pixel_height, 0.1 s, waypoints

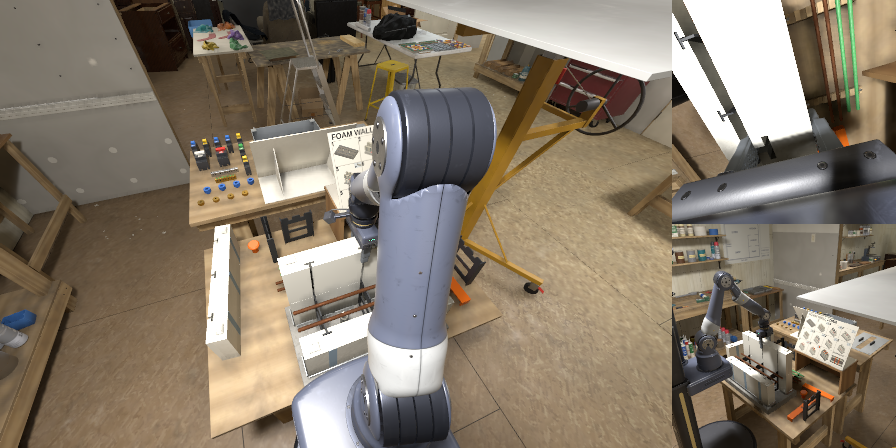R 68 604 464, 0 100 -1, -35 1 94, 57. Base. Head -20 47. Camera 920, 0 73 68, 100 0 0

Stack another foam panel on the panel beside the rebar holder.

R358251308500501499486 B500500500
